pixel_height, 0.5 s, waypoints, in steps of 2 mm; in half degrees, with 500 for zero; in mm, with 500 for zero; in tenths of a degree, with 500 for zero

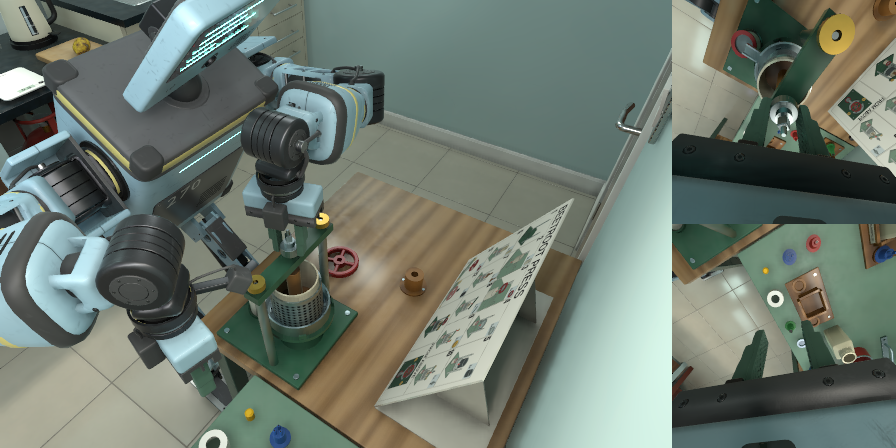R -193 540 294, 1 100 -1, 67 -1 -74, 42. L -91 554 526, -1 100 0, 96 0 -28, 31. Base. Camera 1578, -2 69 72, 100 3 0

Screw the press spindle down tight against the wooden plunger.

R194371519501500500500 L289244512500500500512 B500500500
